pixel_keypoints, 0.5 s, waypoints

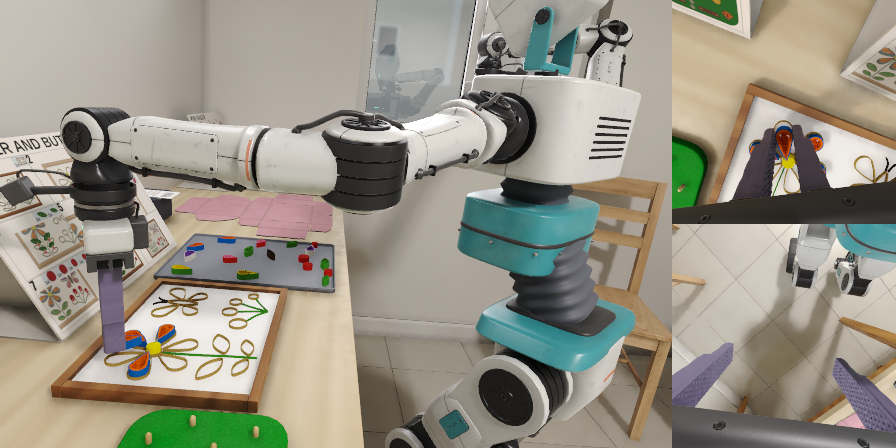R 376 -206 1159, -9 96 28, -75 12 -65, 128. L -290 146 558, -9 96 28, -49 -29 82, 22. Base. Camera 370, 9 -96 -28

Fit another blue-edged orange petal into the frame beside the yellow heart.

L274555507277671503280692511
